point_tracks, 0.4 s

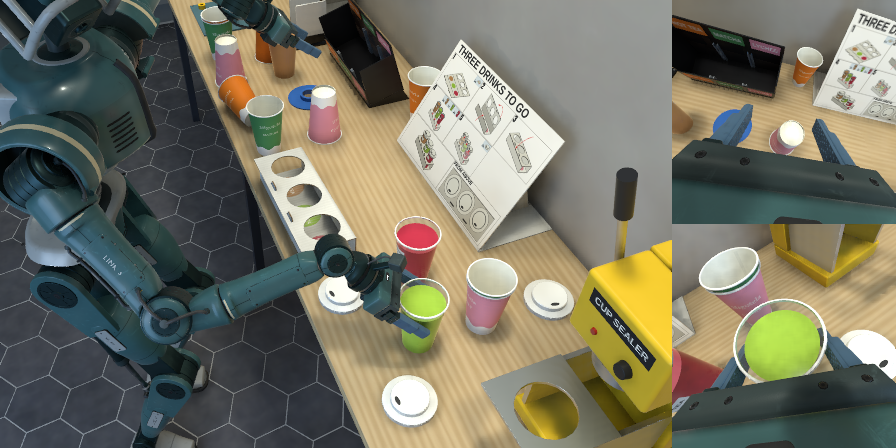R 159 159 1220, 78 50 37, -12 70 -70, 89. L -66 -435 1592, 72 25 65, 37 65 -66, 84. Base. Camera 1927, 0 -70 -71
0: (371.9, 278.4, 1.175)
1: (422.1, 286.3, 1.258)
2: (420.6, 333.2, 1.182)
10: (268.4, 19.7, 1.514)
11: (315.1, 52.5, 1.558)
12: (300.4, 32.1, 1.626)
base: (0.000, 0.000, 0.000)

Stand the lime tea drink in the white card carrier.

0: (372.8, 279.4, 1.177)
1: (422.9, 289.6, 1.255)
2: (421.6, 331.4, 1.187)
10: (268.4, 19.7, 1.515)
11: (315.0, 52.6, 1.558)
12: (300.3, 32.2, 1.627)
